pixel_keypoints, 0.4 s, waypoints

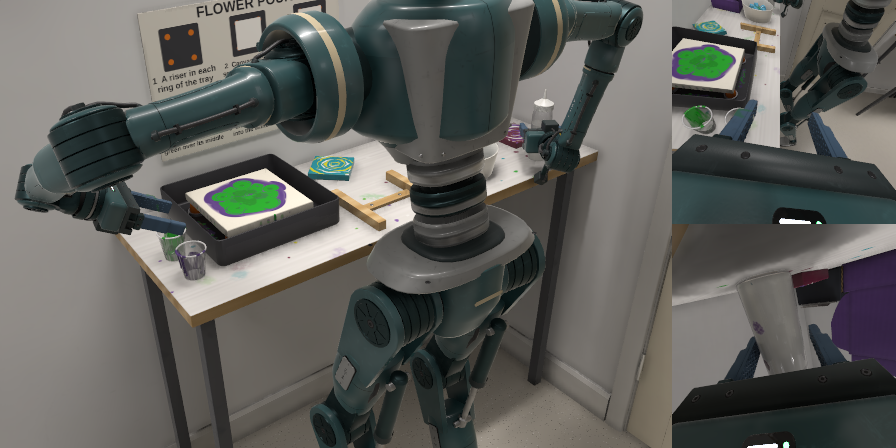R 500 -238 1731, 1 -43 90, -100 2 2, 67. L -275 -12 1159, 78 20 59, 46 45 -77, 72. Base. Camera 758, -3 -86 -51

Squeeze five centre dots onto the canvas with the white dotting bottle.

R713379500716355500684356500 L264464500342506500327470500
